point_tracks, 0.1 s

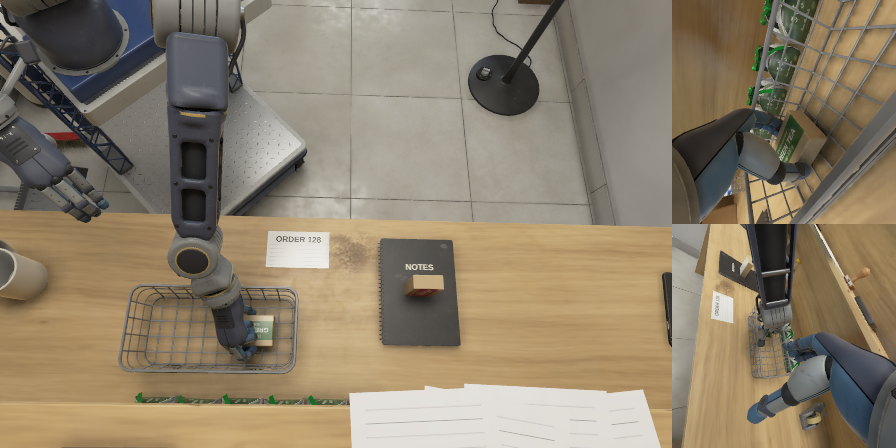R -363 -59 581, -4 31 95, 70 69 -20, 81, tips 13 -10 103, 18 89 104, 3 90 105, -11 90 102. L -157 193 755, 34 30 89, 2 -95 32, 49, tips 13 -10 105, 20 -72 105, 6 -72 105, -9 -36 47. Camera 1571, 4 -32 -95
0: (18.7, 137.3, 0.468)
1: (57.3, 157.3, 0.591)
2: (98.1, 205.1, 0.571)
3: (0.013, -0.010, 0.103)
4: (0.018, 0.089, 0.104)
5: (0.003, 0.090, 0.105)
6: (-0.011, 0.090, 0.102)
10: (208.5, 323.0, 0.648)
11: (250.5, 309.6, 0.766)
12: (247.3, 348.4, 0.744)
13: (0.013, -0.010, 0.105)
14: (0.020, -0.072, 0.105)
15: (0.006, -0.072, 0.105)
16: (-0.009, -0.036, 0.047)

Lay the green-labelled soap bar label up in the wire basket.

0: (18.6, 137.2, 0.468)
1: (57.2, 157.4, 0.592)
2: (98.0, 205.1, 0.571)
10: (210.4, 323.4, 0.660)
11: (251.2, 314.1, 0.775)
12: (248.8, 344.3, 0.758)
13: (0.015, -0.042, 0.096)
14: (0.019, -0.056, 0.104)
15: (0.005, -0.055, 0.101)
